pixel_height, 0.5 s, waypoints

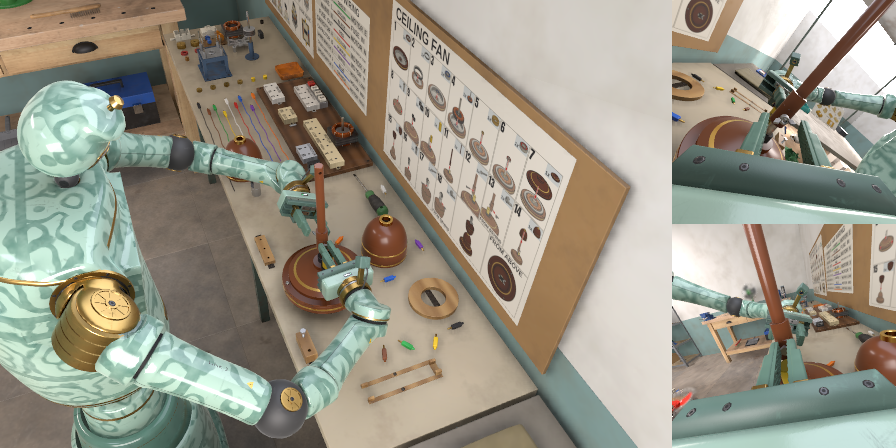R -26 938 891, -42 -2 91, 91 1 42, 10. L -51 945 953, 37 0 -93, -84 -43 -33, 41. Base. Camera 1103, 0 70 72, 100 1 0

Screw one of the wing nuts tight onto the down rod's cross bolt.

R326247165500500500490 L315229160456501613500 B500500500
